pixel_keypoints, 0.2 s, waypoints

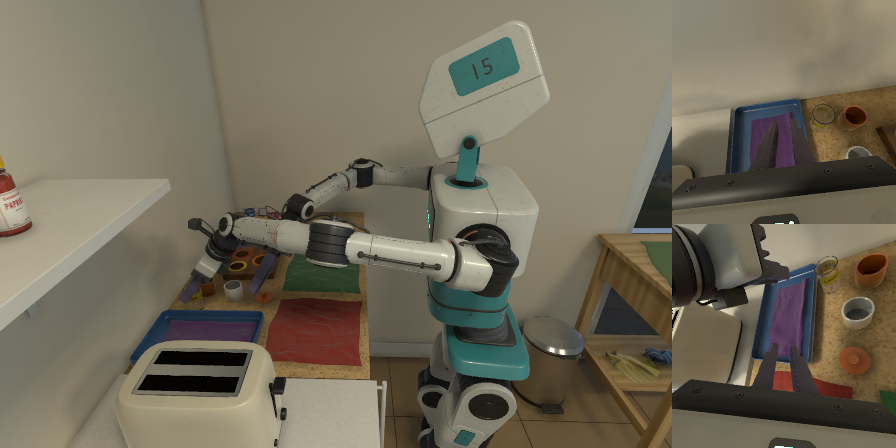R -224 176 1018, -48 87 -10, 6 15 99, 22. L -395 186 992, -60 70 39, 6 -45 89, 22. Base. Camera 729, -3 -89 -45

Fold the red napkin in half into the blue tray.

R439534497 L373556495355593496349607496 B500500500
